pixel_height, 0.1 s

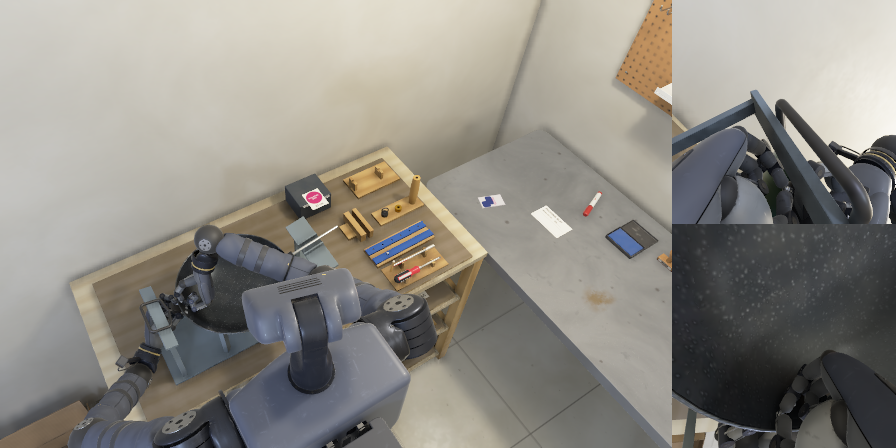R -388 1298 750, -79 50 -36, 59 77 -22, 0, tips 17 36 106, 19 54 108, 7 43 67, -10 41 60, -21 40 55. L -391 1301 758, 82 -35 46, 53 14 -84, 0, tips 17 -36 106, 19 -54 107, 7 -44 65, -10 -43 57, -22 -41 52. Base. Camera 1478, 1 78 62, 100 -2 0

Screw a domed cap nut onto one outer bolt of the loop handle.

R179304179500500500500t501503499i500497498m500500500r500500500l500500500 L179301178500500500501t502497499i501503498m500500500r500500500l500500500 B500500500
